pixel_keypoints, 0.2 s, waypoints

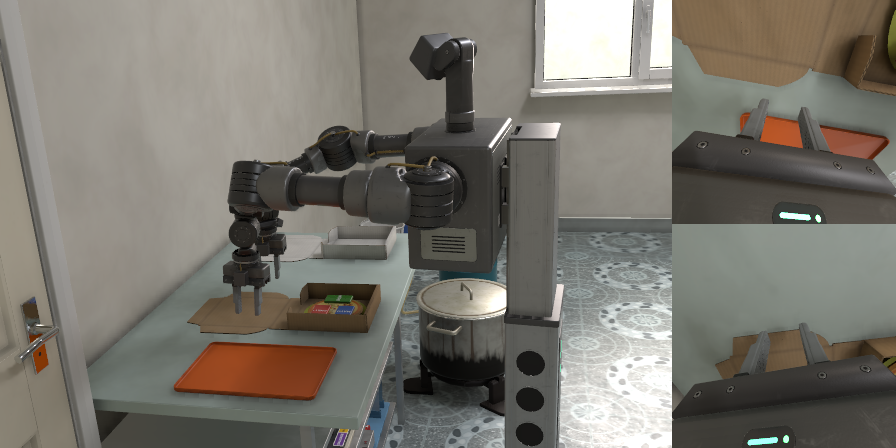R -199 148 2121, 4 93 37, 99 2 -16, 42. L -225 218 1830, 1 97 25, 96 6 -28, 42. Base. Camera 804, -7 -95 -29

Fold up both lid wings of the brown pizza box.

R429525501421579503441580503 L394576502408643504386640503 B500500500
